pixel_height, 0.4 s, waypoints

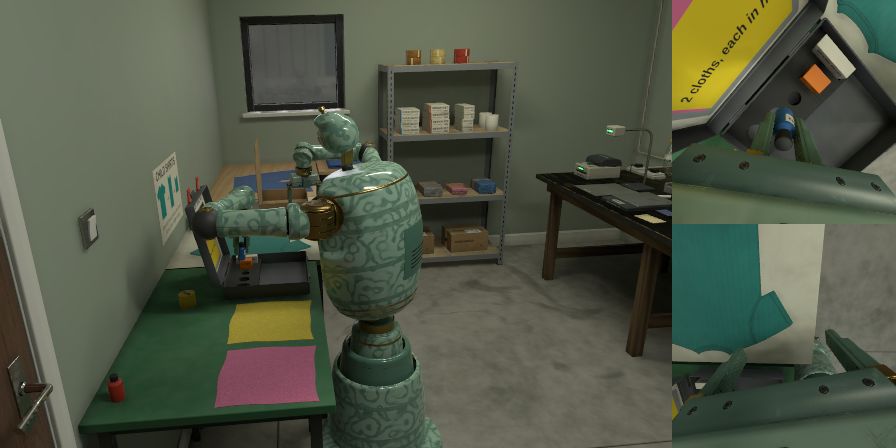R -149 594 2076, -4 99 13, 95 -1 32, 110. L -359 670 1721, -12 98 16, 81 0 58, 26. Base. Camera 803, -1 32 95, 100 3 0

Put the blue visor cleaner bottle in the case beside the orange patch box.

R303200209 L243258087501500500494 B500500500
